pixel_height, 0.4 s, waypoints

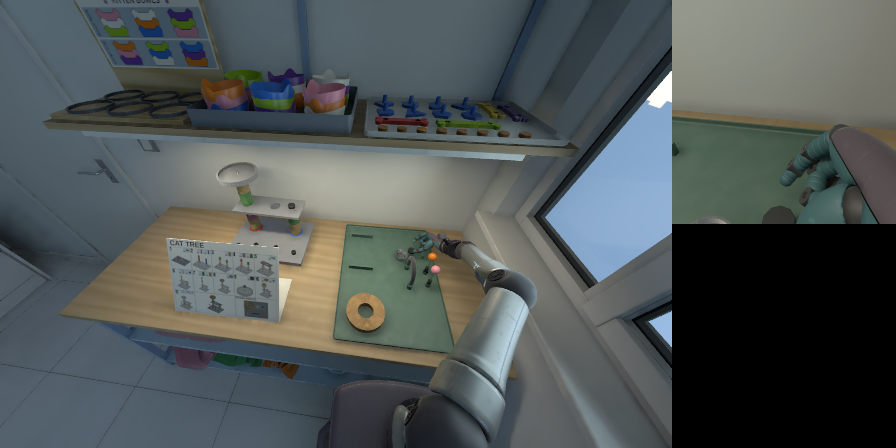R 374 802 697, -65 74 17, 17 -7 98, 27, tips 15 18 124, 15 76 125, 6 44 74, -10 40 66, -21 39 60. Base. Camera 862, 0 69 73, 100 0 0

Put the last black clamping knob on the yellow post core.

R411249022500499500499t500500500i500500500m500500500l500500500
